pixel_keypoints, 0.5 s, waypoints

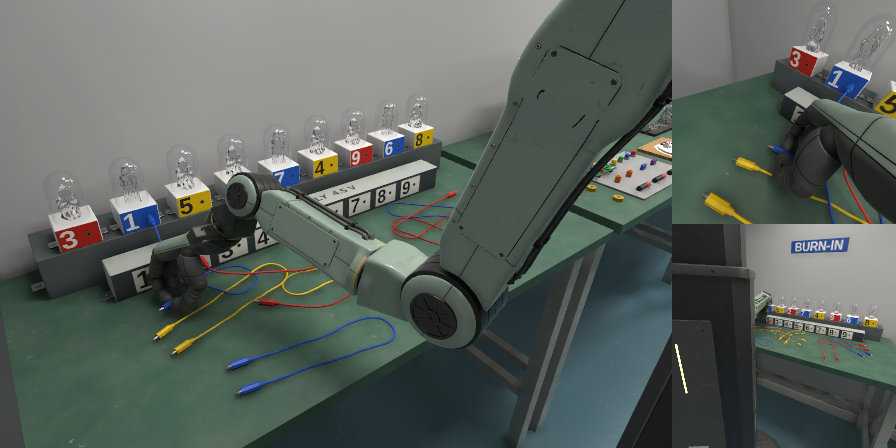R -283 143 827, -20 96 22, -83 -28 48, 0, tips 24 43 128, 25 66 130, 8 53 76, -14 51 68. Base. Camera 554, 0 -86 -51

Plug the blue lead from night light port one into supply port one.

R347497457337599466332587476t501516492i503485491m500501499r500501499 B500500500
